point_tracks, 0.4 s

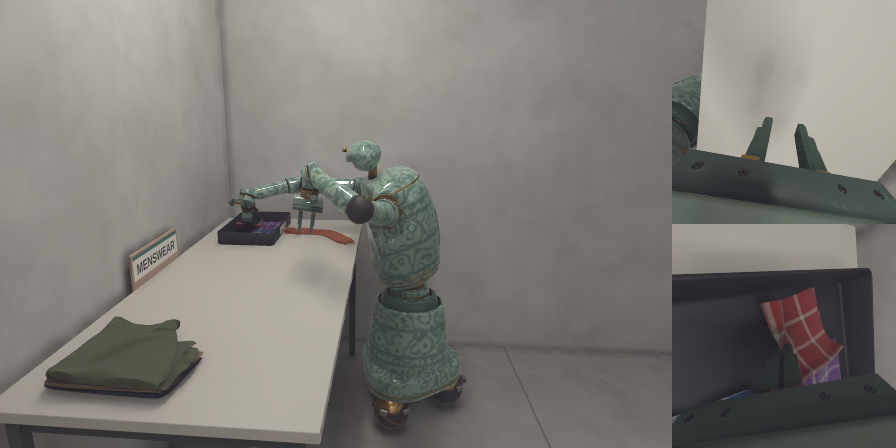R -426 6 2456, -7 65 76, 7 -76 65, 3. L -115 18 1853, -13 96 25, -99 -13 -2, 32. Base. Camera 1436, 0 -97 -25
0: (247.3, 207.9, 2.365)
1: (248.6, 225.9, 2.449)
2: (249.4, 222.4, 2.464)
10: (308.1, 196.6, 1.824)
11: (297.4, 227.0, 1.853)
12: (311.3, 228.8, 1.854)
base: (0.000, 0.000, 0.000)

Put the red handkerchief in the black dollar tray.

0: (247.2, 207.9, 2.365)
1: (248.1, 227.0, 2.444)
2: (249.6, 221.3, 2.468)
10: (308.0, 196.6, 1.824)
11: (297.4, 227.0, 1.853)
12: (311.2, 228.8, 1.854)
